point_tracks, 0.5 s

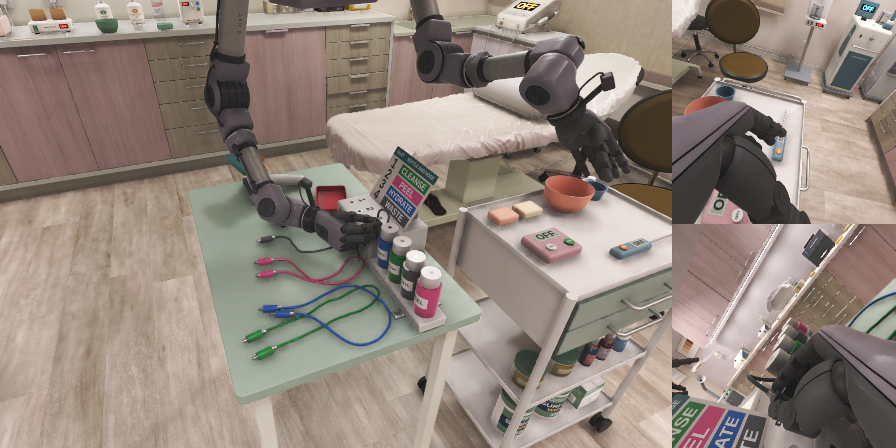R 89 0 932, 99 -8 11, 13 56 -82, 8, tips 15 34 124, 21 57 125, 5 57 125, -12 42 57, -27 38 53. L 528 -97 780, 36 93 -10, -68 19 -71, 96, tips 15 12 123, 26 -105 124, 5 -106 125, -16 -106 122, -40 -102 103. Base. Camera 623, 0 -82 -57
0: (321.4, 227.0, 0.920)
1: (372.7, 219.5, 0.944)
2: (375.3, 226.4, 0.921)
3: (0.015, 0.034, 0.124)
4: (0.021, 0.057, 0.125)
5: (0.005, 0.057, 0.125)
6: (-0.012, 0.042, 0.057)
7: (-0.027, 0.038, 0.053)
10: (586.2, 114.9, 0.792)
11: (606.2, 175.0, 0.739)
12: (618.5, 169.1, 0.821)
13: (0.015, 0.012, 0.123)
14: (0.026, -0.105, 0.124)
15: (0.005, -0.106, 0.125)
16: (-0.016, -0.106, 0.122)
17: (-0.040, -0.102, 0.103)
base: (0.000, 0.000, 0.000)

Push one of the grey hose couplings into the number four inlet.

0: (321.7, 229.3, 0.931)
1: (372.7, 223.0, 0.952)
2: (374.5, 227.9, 0.936)
3: (0.020, 0.070, 0.105)
4: (0.019, 0.037, 0.116)
5: (0.005, 0.036, 0.114)
6: (-0.012, 0.043, 0.056)
7: (-0.028, 0.040, 0.051)
10: (585.9, 115.0, 0.793)
11: (605.8, 175.0, 0.740)
12: (618.2, 169.1, 0.822)
